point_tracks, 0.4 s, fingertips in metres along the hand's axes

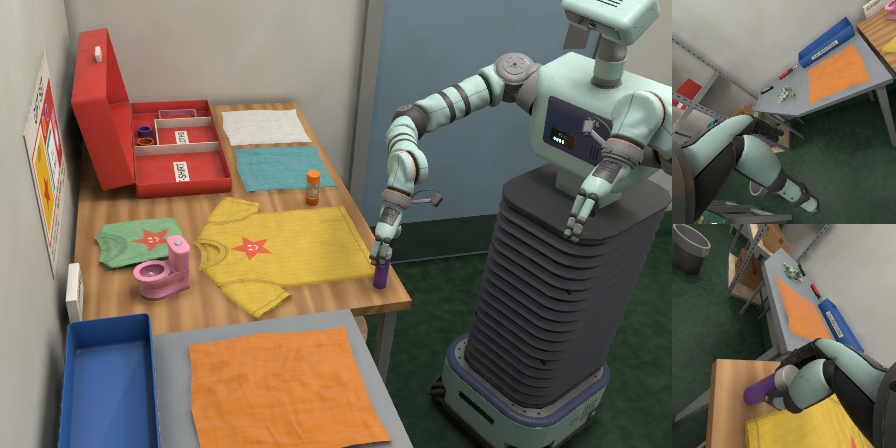R 104 75 1395, -8 84 54, -48 45 -76, 23, tips 13 21 105, 18 57 105, 3 57 105. L 420 -2 1102, -7 83 55, 63 -39 67, 81, tips 13 10 103, 18 -89 104, 3 -90 105. Base. Camera 1671, 7 -84 -55
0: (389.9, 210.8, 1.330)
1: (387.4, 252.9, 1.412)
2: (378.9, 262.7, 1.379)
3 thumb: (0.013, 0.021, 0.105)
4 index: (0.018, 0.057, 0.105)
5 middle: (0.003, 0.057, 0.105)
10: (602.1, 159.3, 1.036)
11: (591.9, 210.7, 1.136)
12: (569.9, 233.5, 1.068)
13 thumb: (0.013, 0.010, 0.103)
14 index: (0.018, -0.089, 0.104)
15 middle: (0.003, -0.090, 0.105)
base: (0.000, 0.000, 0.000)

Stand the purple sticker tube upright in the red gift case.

0: (390.8, 203.1, 1.320)
1: (386.7, 247.6, 1.396)
2: (381.1, 254.0, 1.374)
3 thumb: (0.014, 0.034, 0.101)
4 index: (0.017, 0.048, 0.103)
5 middle: (0.004, 0.052, 0.103)
10: (602.1, 159.3, 1.036)
11: (592.0, 210.7, 1.136)
12: (569.9, 233.5, 1.068)
